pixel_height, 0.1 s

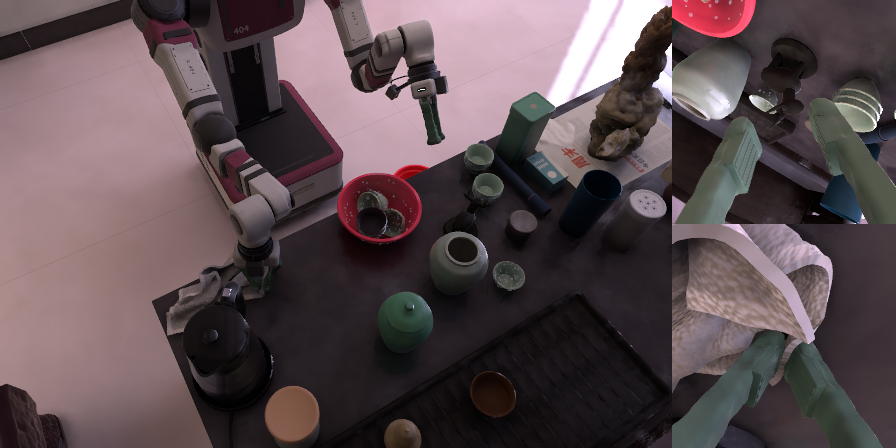R -154 1002 497, 0 99 -15, 100 0 1, 2. L 221 856 785, 24 70 -67, 35 59 73, 35. Camera 1021, 0 84 54, 100 0 0

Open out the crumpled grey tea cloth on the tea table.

R263282020500500500498
